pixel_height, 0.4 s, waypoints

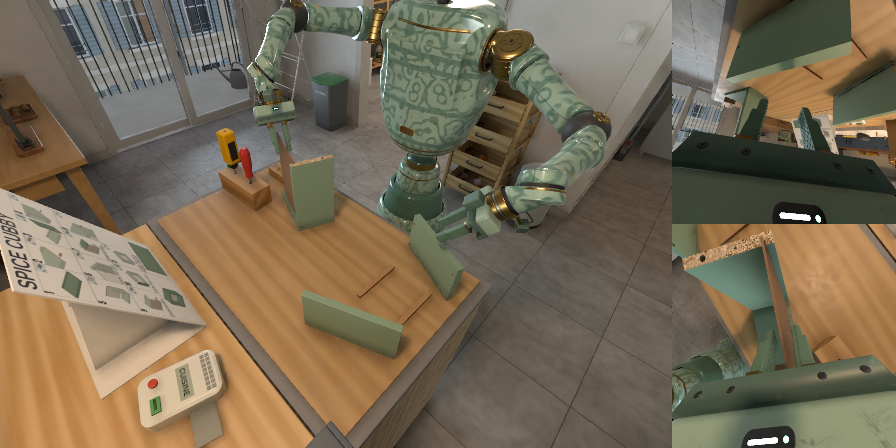R -155 477 831, 20 85 -48, -93 0 -38, 22. L 243 511 529, -64 73 23, -35 -1 -94, 44. Base. Camera 704, 0 68 73, 100 1 0

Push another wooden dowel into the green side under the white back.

R277124277497500499500 L443228193 B500500500
